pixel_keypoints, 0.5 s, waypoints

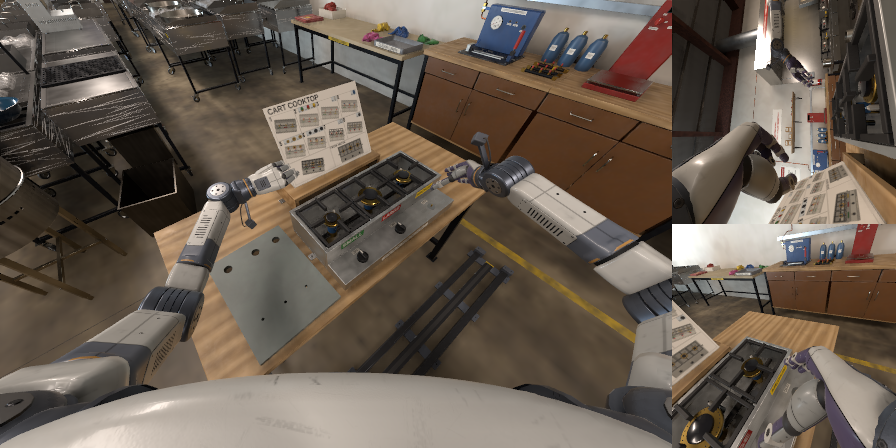R 339 -145 715, -54 15 83, 66 -54 53, 96, tips 15 -12 123, 21 104 125, 4 107 125, -12 107 122, -28 104 102. L -145 -164 742, 44 -47 76, -83 11 55, 9, tips 15 -30 124, 16 -64 125, 6 -44 75, -10 -40 66, -22 -39 60. Base. Head 0 52. Camera 1524, 0 -62 -79

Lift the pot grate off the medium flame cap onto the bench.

R668423468615421500641416468t500500500i500502500m500500500r500500500l500500500 L431444500451426504460422497t500500500i500499500m500500500r499500500l500500500 B500500500
